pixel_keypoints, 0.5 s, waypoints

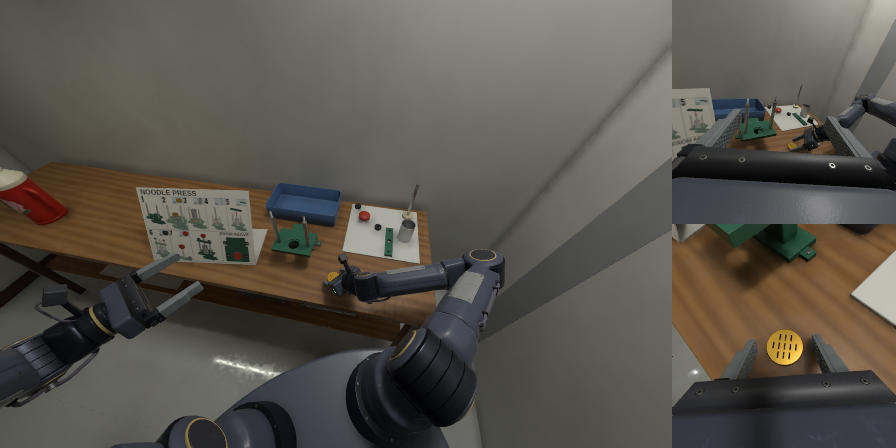R -7 201 847, -43 9 90, 78 -47 42, 72. L -320 102 468, 66 -51 56, 75 40 -52, 110. Base. Camera 788, 0 -67 -74

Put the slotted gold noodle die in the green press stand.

R511584504492583514502572494 L278634500360597499336549499 B500500500
